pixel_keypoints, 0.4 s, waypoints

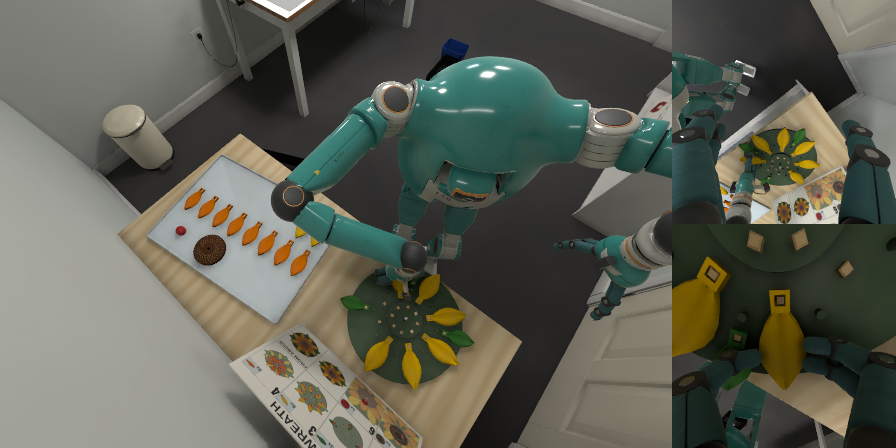R 184 162 929, 5 36 93, -99 10 1, 40, tips 0 -31 130, 12 26 130, -12 26 131. L 507 112 642, 6 43 90, 13 89 -43, 126, tips 0 75 145, 12 -74 147, -12 -74 147. Base. Camera 1711, -5 -43 -90

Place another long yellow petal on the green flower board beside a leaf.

R566565501568577501551579501t500501500i500499500m500499500 L787551500 B500500500
